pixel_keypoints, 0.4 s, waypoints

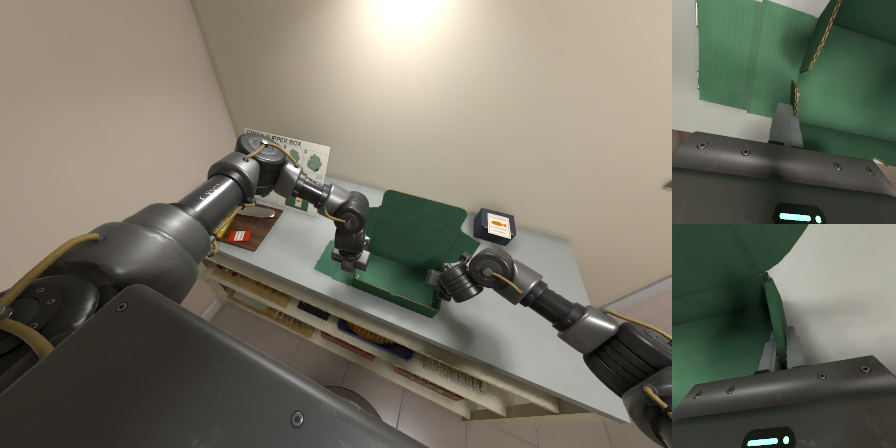R 335 199 729, 19 29 94, 91 30 -28, 9. L 51 149 752, 7 55 83, 92 29 -27, 0. Base. Camera 1573, 0 -68 -74

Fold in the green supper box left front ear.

R610590517598590512603593516 L534559463536583466527578470 B500500500
